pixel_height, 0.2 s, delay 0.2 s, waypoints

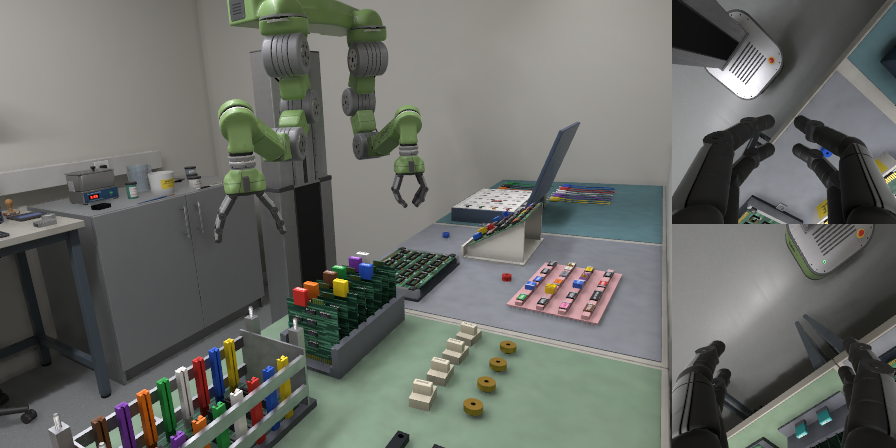R -219 284 1056, 0 100 0, 96 0 28, 126, tips 18 -74 147, 18 74 147, -18 74 147, -18 -74 147. L 214 327 1456, 0 100 0, 100 0 4, 21, tips 18 18 146, 18 -18 146, -18 -18 146, -18 18 146. Base. Camera 425, -2 26 97, 100 6 0

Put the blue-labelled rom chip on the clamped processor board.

R250231141500499500500m500500500 L409201098500502500499t500500500i500500500m500500500r500500500 B590489359
